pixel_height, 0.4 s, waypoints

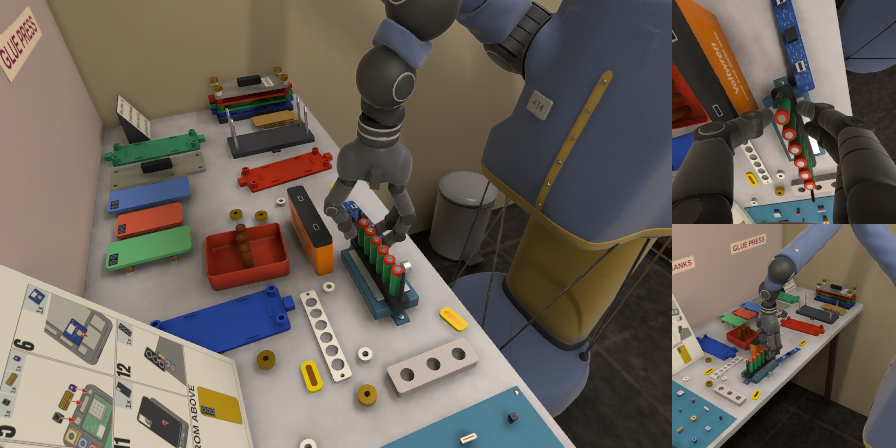R 40 450 496, -7 100 0, 100 7 -3, 35, tips 0 -25 177, 15 25 178, -15 39 178. Camera 530, -2 66 75, 100 2 0

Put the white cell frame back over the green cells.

R364223093500500500516t500488487i500509482m500496482
